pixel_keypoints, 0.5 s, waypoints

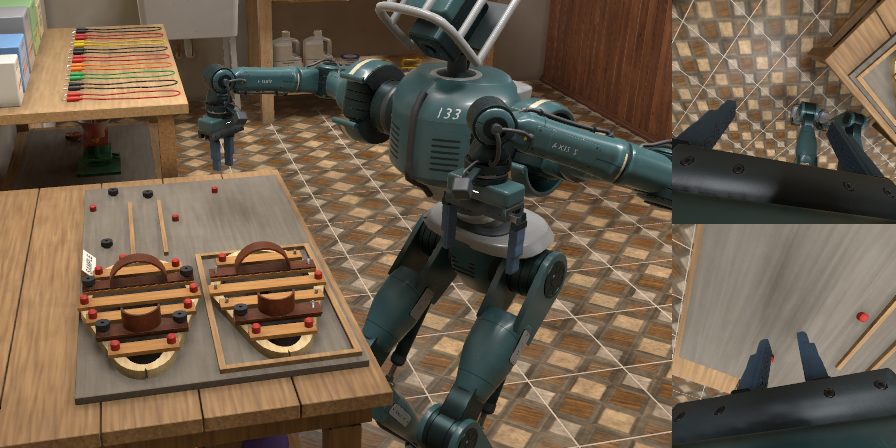R -275 -149 2120, -1 92 40, -59 32 -74, 32. L 220 43 1333, -1 91 41, -69 -30 66, 110. Base. Camera 855, 0 -91 -41

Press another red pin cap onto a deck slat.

R375350545385413543369421546 L648431500 B500500500
